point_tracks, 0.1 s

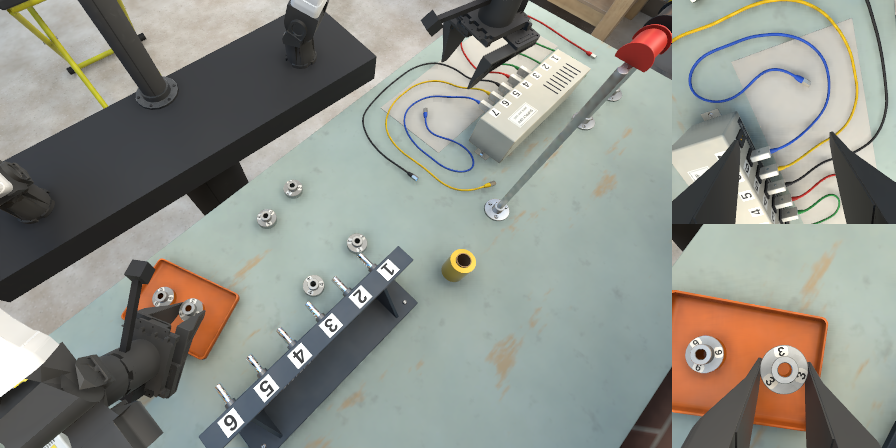R -234 140 571, 19 -3 98, 94 29 -18, 37. L 226 -285 660, 3 38 92, -50 -79 35, 75. Camera 638, -2 -40 -92
0: (132.0, 336.4, 0.453)
1: (173.0, 304.7, 0.576)
2: (204.0, 316.7, 0.566)
10: (479.5, 7.4, 0.549)
11: (441.8, 52.4, 0.676)
12: (473.9, 85.5, 0.643)

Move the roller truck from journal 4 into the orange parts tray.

0: (133.9, 341.8, 0.465)
1: (176.1, 306.7, 0.586)
2: (201.2, 317.4, 0.578)
10: (479.3, 7.6, 0.549)
11: (441.7, 52.5, 0.676)
12: (473.7, 85.6, 0.643)
